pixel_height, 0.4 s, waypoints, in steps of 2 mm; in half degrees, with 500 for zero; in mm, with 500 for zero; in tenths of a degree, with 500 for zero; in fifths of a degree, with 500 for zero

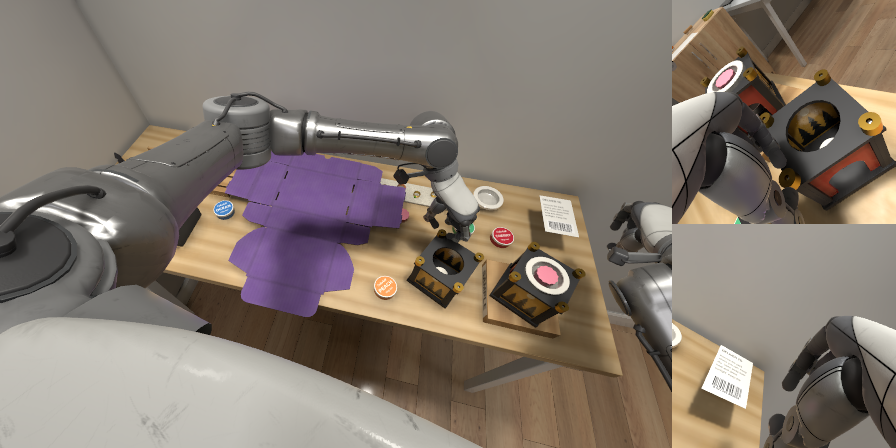R 536 519 315, 17 95 26, 38 -31 87, 14, tips 16 29 122, 18 72 124, 7 47 80, -11 43 71. L 240 600 381, -2 100 1, -73 -2 68, 12, tips 17 -31 122, 18 -70 124, 7 -48 74, -11 -43 67. Base. Head 24 56. Camera 1511, 0 83 56, 100 0 0

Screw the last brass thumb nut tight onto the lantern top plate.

R611237496500500500499t500500500i500500500m500500500r500500500 L441231456500407498501t500501500i500500500m500501505r500500503 B500500500 E499500
